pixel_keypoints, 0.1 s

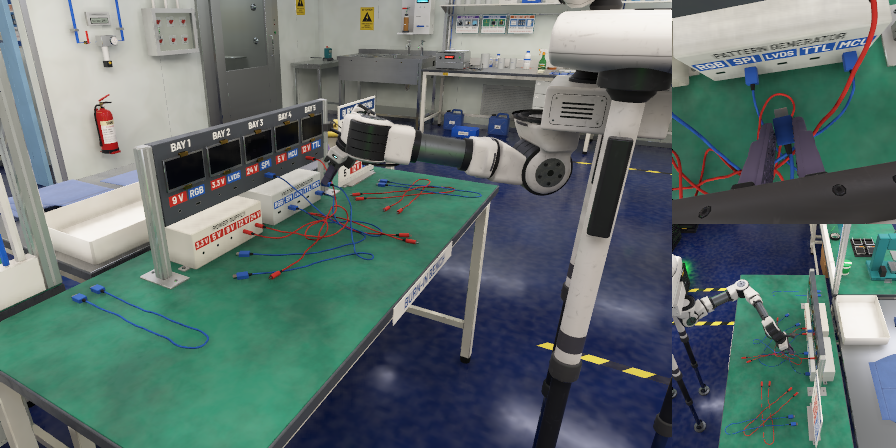R -26 -137 1475, -44 71 55, 44 -37 82, 19. Base. Camera 587, -1 -92 -39

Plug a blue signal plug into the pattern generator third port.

R500409520482456525487451519 B500500500
